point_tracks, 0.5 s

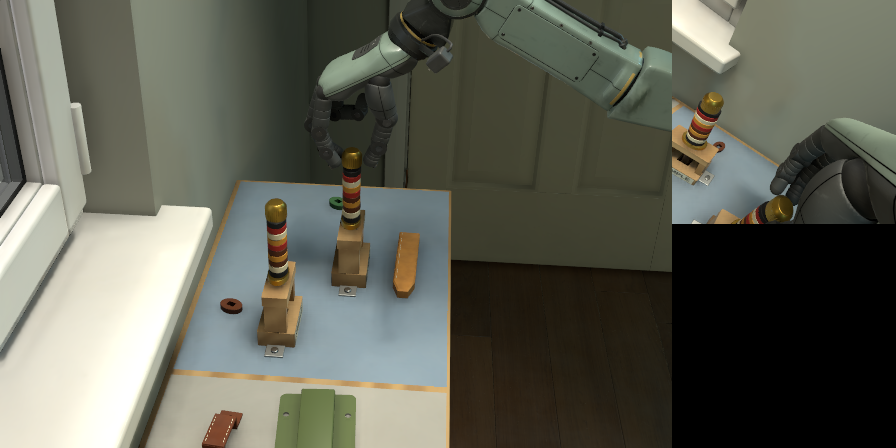R 22 -93 1294, 0 84 54, -98 -10 16, 27, tips 20 33 149, 31 79 150, 8 80 150, -13 49 79. Camera 813, 0 -84 -54
0: (352.5, 67.1, 1.228)
1: (369.8, 153.5, 1.290)
2: (334.3, 150.4, 1.297)
3: (0.020, 0.033, 0.149)
4: (0.031, 0.079, 0.150)
5: (0.008, 0.080, 0.150)
6: (-0.013, 0.049, 0.079)

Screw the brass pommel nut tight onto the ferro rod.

0: (352.8, 67.1, 1.230)
1: (367.7, 147.7, 1.305)
2: (336.2, 156.1, 1.286)
3: (0.019, 0.034, 0.149)
